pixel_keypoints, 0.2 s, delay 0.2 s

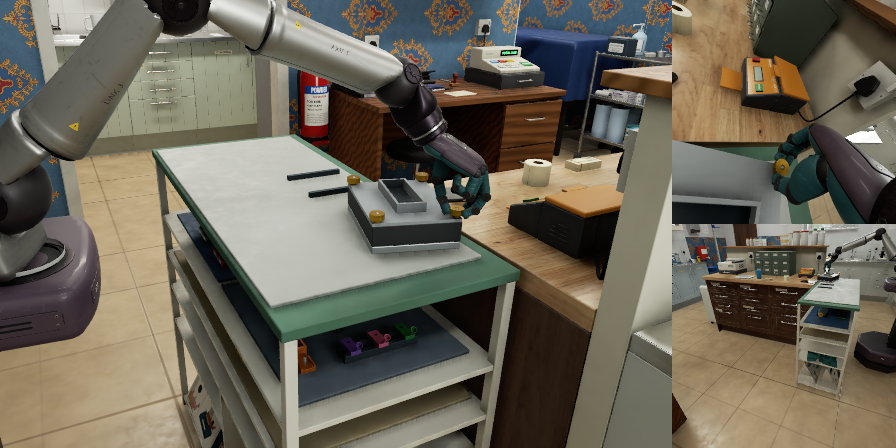R 203 -27 964, -3 91 41, 99 8 -12, 16, tips 15 31 124, 25 62 126, 6 63 125, -9 40 58, -21 41 52. Base. Camera 1294, 2 -92 -40

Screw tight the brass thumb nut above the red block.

R626370502615470507623476494t502513496i498491497m500492497r499502498l500501499 B500500500
